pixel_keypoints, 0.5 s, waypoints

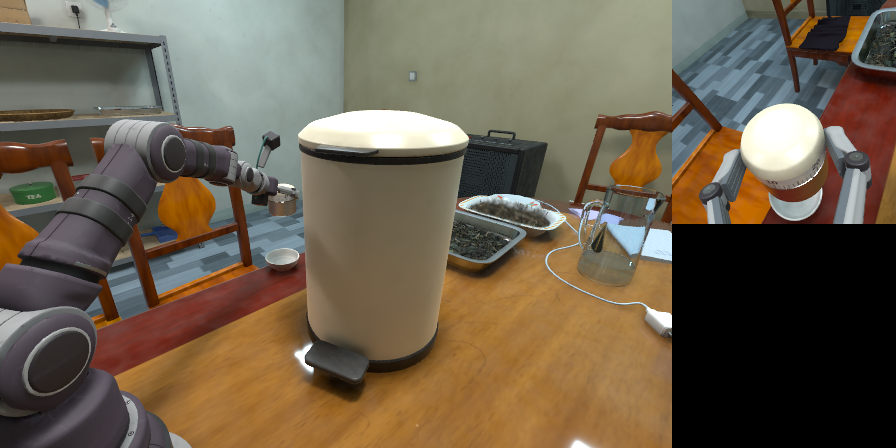R -124 -66 692, 19 7 98, 98 7 -19, 61. Camera 422, 0 -92 -40

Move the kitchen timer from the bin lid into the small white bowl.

R423510592428513574457516582
